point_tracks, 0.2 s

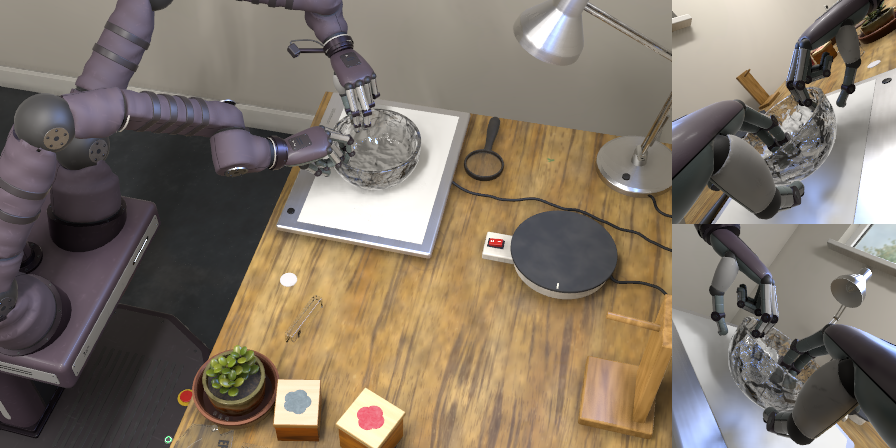R -3 -123 1899, 52 39 76, 76 -63 -19, 31, tips 15 19 139, 24 65 140, 6 65 140, -9 32 67, -22 32 60. L 44 -217 1977, 21 87 44, -35 -36 87, 28, tips 15 -21 139, 24 -64 141, 6 -64 140, -9 -33 67, -22 -32 60. Camera 1428, -5 -65 -76
0: (301.6, 136.0, 1.807)
1: (324.0, 170.9, 1.904)
2: (343.0, 154.9, 1.894)
3: (0.015, 0.019, 0.139)
4: (0.024, 0.065, 0.140)
5: (0.006, 0.065, 0.140)
6: (-0.009, 0.032, 0.067)
7: (-0.022, 0.032, 0.060)
10: (343.9, 68.1, 1.924)
11: (351.4, 118.4, 1.998)
12: (359.7, 124.3, 1.956)
13: (0.015, -0.021, 0.139)
14: (0.024, -0.064, 0.141)
15: (0.006, -0.064, 0.140)
16: (-0.009, -0.033, 0.067)
17: (-0.022, -0.032, 0.060)

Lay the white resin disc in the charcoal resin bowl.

0: (301.2, 135.9, 1.806)
1: (323.3, 171.0, 1.903)
2: (343.0, 154.4, 1.893)
3: (0.015, 0.017, 0.139)
4: (0.024, 0.068, 0.140)
5: (0.006, 0.067, 0.140)
6: (-0.009, 0.033, 0.069)
7: (-0.023, 0.033, 0.061)
10: (344.0, 67.9, 1.923)
11: (351.2, 118.0, 1.999)
12: (360.2, 124.4, 1.954)
13: (0.015, -0.016, 0.139)
14: (0.023, -0.068, 0.141)
15: (0.006, -0.067, 0.140)
16: (-0.009, -0.032, 0.070)
17: (-0.022, -0.031, 0.062)
